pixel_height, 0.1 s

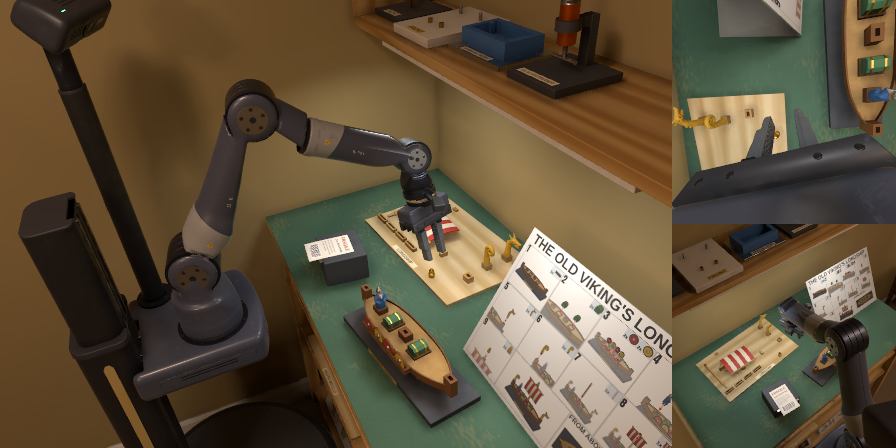R 130 746 966, 17 96 -21, -80 1 -61, 30. Base. Camera 891, -7 56 83, 99 12 0

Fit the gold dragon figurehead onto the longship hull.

R450242142498493496500 B500500500
